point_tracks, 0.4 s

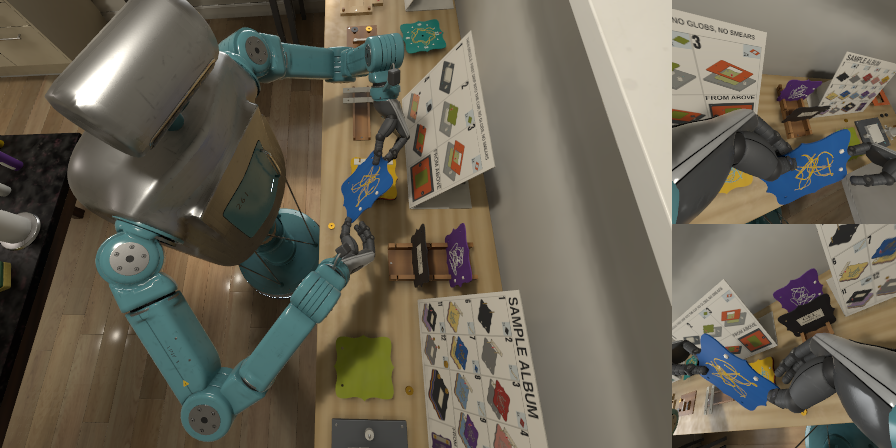R 43 3 688, -7 -78 62, 78 34 52, 20, tips 15 29 125, 22 64 125, 4 64 126. L 101 -147 702, -44 87 21, -80 -28 -53, 0, tips 15 -40 124, 21 -51 126, 5 -52 125. Base. Camera 1718, -6 -32 -95
0: (359.8, 270.2, 0.614)
1: (347.0, 221.1, 0.677)
2: (360.1, 227.1, 0.698)
3: (0.015, 0.029, 0.125)
4: (0.022, 0.064, 0.125)
5: (0.004, 0.064, 0.126)
10: (403.4, 111.6, 0.678)
11: (375.1, 158.5, 0.697)
12: (381.3, 161.9, 0.708)
13: (0.015, -0.040, 0.124)
14: (0.021, -0.051, 0.126)
15: (0.005, -0.052, 0.125)
base: (0.000, 0.000, 0.000)

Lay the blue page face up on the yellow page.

0: (357.8, 260.7, 0.627)
1: (348.2, 214.7, 0.695)
2: (356.0, 218.4, 0.707)
3: (0.015, 0.038, 0.125)
4: (0.022, 0.057, 0.125)
5: (0.004, 0.055, 0.126)
10: (403.3, 111.6, 0.677)
11: (375.0, 158.5, 0.697)
12: (381.3, 161.9, 0.707)
13: (0.020, -0.074, 0.106)
14: (0.018, -0.026, 0.112)
15: (0.005, -0.041, 0.118)
